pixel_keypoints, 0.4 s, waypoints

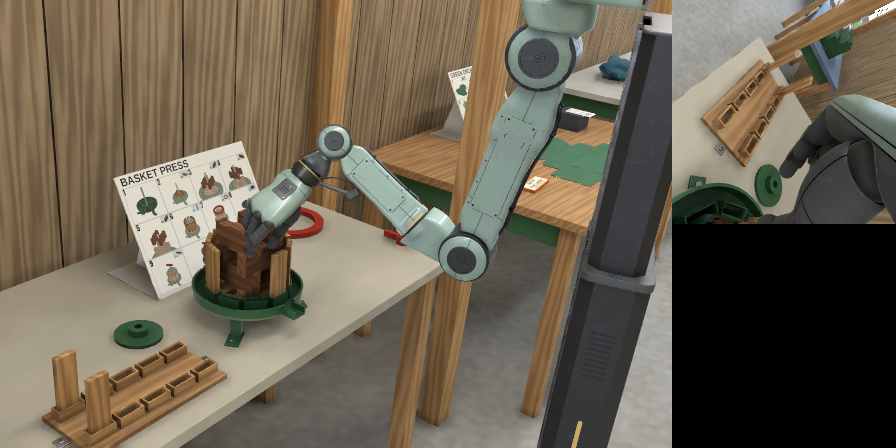R -154 46 1580, -39 71 59, -61 28 -74, 26, tips 20 24 148, 19 87 150, 8 52 81, -13 51 72. Base. Camera 930, 8 -91 -41

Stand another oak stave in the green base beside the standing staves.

R388511417382574421362587416t500500500i500501500m499500508r500498508 B500500500
